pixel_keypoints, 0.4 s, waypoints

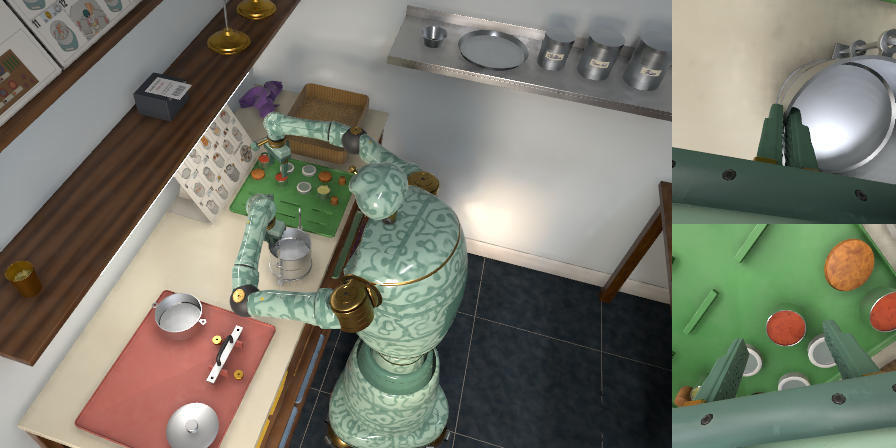R -218 -213 2121, -4 66 75, -62 -60 50, 74. L -216 53 1877, 5 48 87, 94 28 -21, 5. Base. Camera 1556, 4 -66 -75

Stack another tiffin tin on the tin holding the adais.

R440378500 L429497501437524501432522500
